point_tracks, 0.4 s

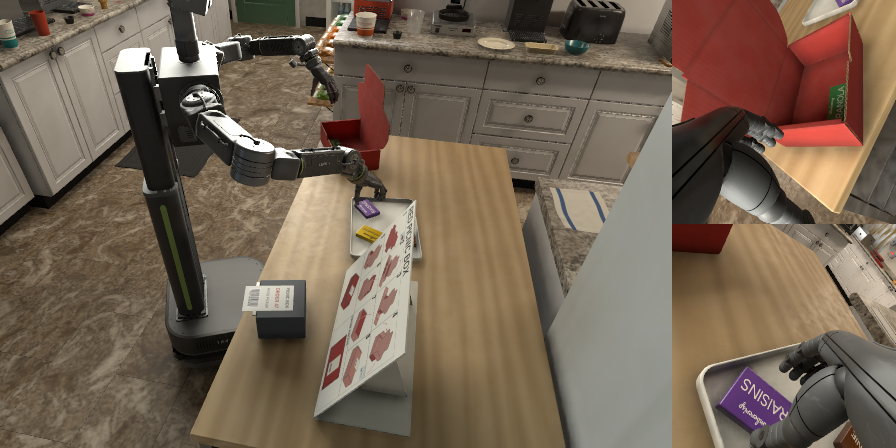R 97 -78 1407, -3 77 64, 86 -30 41, 59, tips 13 4 105, 18 75 106, 3 75 105, -10 76 102, -23 76 91. L -53 -489 1758, -2 77 64, -81 -39 44, 81, tips 12 11 103, 18 -89 104, 4 -89 105, -11 -90 102, -23 -88 86. Base. Camera 1757, 3 -77 -63
0: (369.2, 164.9, 1.330)
1: (355.5, 201.5, 1.391)
2: (376.7, 194.4, 1.423)
3: (0.013, 0.004, 0.105)
4: (0.018, 0.075, 0.106)
5: (0.003, 0.075, 0.105)
6: (-0.010, 0.076, 0.102)
7: (-0.023, 0.076, 0.091)
10: (321.5, 66.0, 1.681)
11: (311.2, 93.3, 1.780)
12: (331.9, 100.2, 1.735)
13: (0.012, 0.011, 0.103)
14: (0.018, -0.089, 0.104)
15: (0.004, -0.089, 0.105)
16: (-0.011, -0.090, 0.102)
17: (-0.023, -0.088, 0.086)
base: (0.000, 0.000, 0.000)

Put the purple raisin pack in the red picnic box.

0: (369.5, 170.8, 1.344)
1: (354.9, 207.1, 1.403)
2: (377.8, 199.3, 1.438)
3: (0.013, 0.000, 0.105)
4: (0.018, 0.078, 0.106)
5: (0.003, 0.079, 0.105)
6: (-0.010, 0.079, 0.102)
7: (-0.023, 0.080, 0.090)
10: (321.6, 66.1, 1.681)
11: (311.3, 93.3, 1.780)
12: (332.0, 100.3, 1.736)
16: (-0.010, -0.089, 0.102)
17: (-0.024, -0.088, 0.086)
